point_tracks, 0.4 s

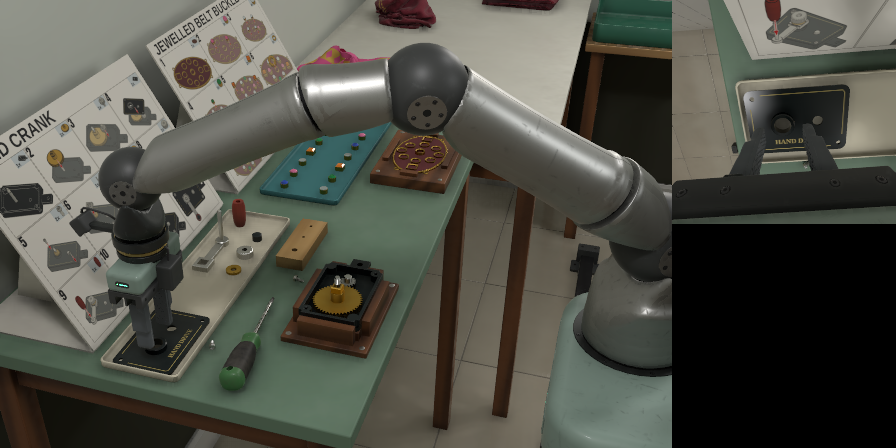R -242 137 1107, 1 86 52, 29 -50 82, 42. Camera 729, -1 -86 -52
0: (142.1, 250.4, 1.045)
1: (142.6, 340.0, 1.082)
2: (164.5, 312.4, 1.132)

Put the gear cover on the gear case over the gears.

0: (140.6, 251.6, 1.045)
1: (140.8, 341.1, 1.082)
2: (163.4, 313.5, 1.132)
